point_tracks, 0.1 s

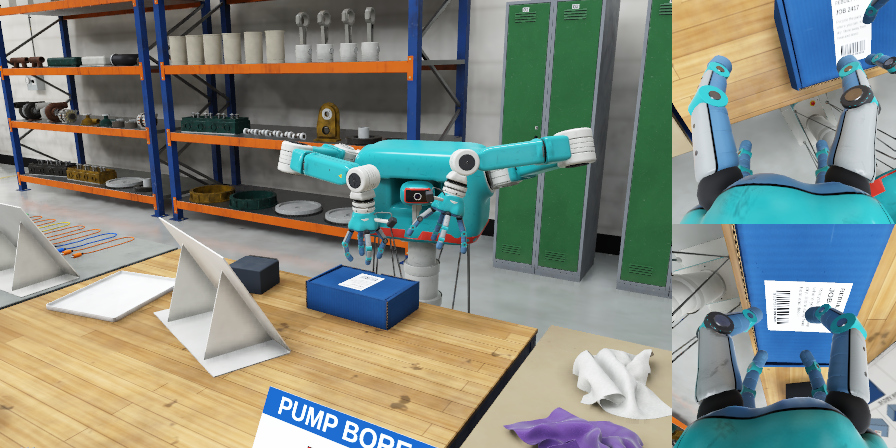R 78 86 1613, 3 96 27, -99 7 -15, 63, tips 0 -39 123, 38 0 124, 0 38 124, -38 0 124. L 261 44 1536, -31 94 13, -95 -31 3, 126, tips 0 73 123, 72 0 123, 0 -73 123, -73 0 123. Base. Camera 1454, -2 -96 -26
0: (362.9, 212.0, 1.581)
1: (378.7, 253.4, 1.619)
2: (348.7, 255.9, 1.607)
3: (0.000, -0.039, 0.123)
4: (0.038, 0.000, 0.124)
5: (0.000, 0.038, 0.124)
6: (-0.038, 0.000, 0.124)
10: (451.2, 195.9, 1.520)
11: (408.9, 231.0, 1.538)
12: (462.7, 248.7, 1.533)
13: (0.000, 0.073, 0.123)
14: (0.072, 0.000, 0.123)
15: (0.000, -0.073, 0.123)
16: (-0.073, 0.000, 0.123)
base: (0.000, 0.000, 0.000)

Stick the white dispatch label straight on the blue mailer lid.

0: (355.3, 200.0, 1.602)
1: (379.5, 240.5, 1.644)
2: (332.8, 244.2, 1.625)
3: (0.000, -0.066, 0.123)
4: (0.065, 0.000, 0.124)
5: (0.000, 0.066, 0.123)
6: (-0.066, 0.000, 0.124)
10: (450.9, 196.1, 1.520)
11: (408.8, 231.2, 1.537)
12: (462.5, 248.8, 1.533)
base: (0.000, 0.000, -0.001)
